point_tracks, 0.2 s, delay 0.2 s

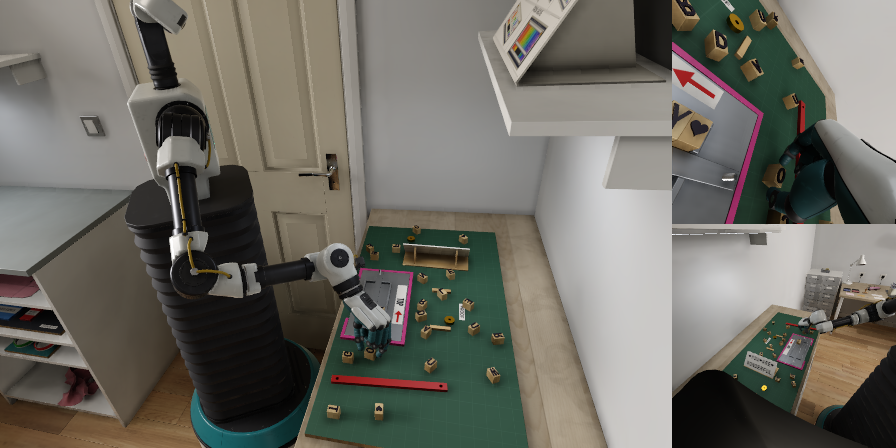R 80 289 957, -8 97 24, 87 19 -45, 17, tips 15 24 124, 15 70 125, 7 43 74, -10 40 66, -22 39 60. Base. Camera 789, -9 -85 -52
0: (374.8, 300.0, 0.929)
1: (362.1, 345.1, 0.966)
2: (376.6, 350.3, 0.949)
3: (0.015, 0.024, 0.124)
4: (0.015, 0.070, 0.125)
5: (0.007, 0.043, 0.074)
6: (-0.010, 0.040, 0.066)
7: (-0.022, 0.039, 0.060)
base: (0.000, 0.000, 0.000)

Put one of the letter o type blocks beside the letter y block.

0: (374.6, 300.6, 0.929)
1: (363.1, 346.2, 0.965)
2: (375.4, 350.5, 0.951)
3: (0.015, 0.028, 0.124)
4: (0.015, 0.065, 0.125)
5: (0.007, 0.043, 0.073)
7: (-0.021, 0.039, 0.059)
